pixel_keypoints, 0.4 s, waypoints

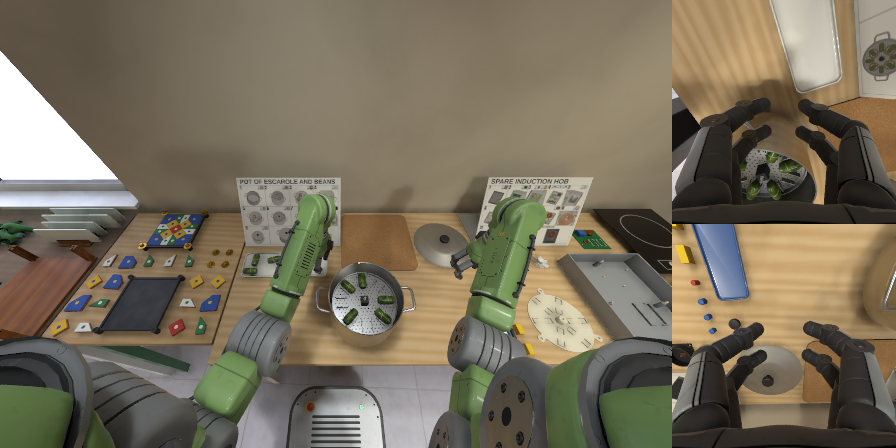R 412 146 698, 0 65 76, -100 0 0, 43, tips 18 -30 146, 18 30 146, -18 30 146, -18 -30 146. L -61 125 753, -5 63 77, 34 -72 61, 30, tips 18 23 146, 18 -23 146, -18 -23 147, -18 23 146. Base. Head 0 49. Camera 827, 0 -65 -76

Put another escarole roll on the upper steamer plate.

R650536500642568500619568500t500500500i500501500m500501500r500500500 L446509615451530603449550597t500500500i500501500m500500500r500500500 B500500500 E499500
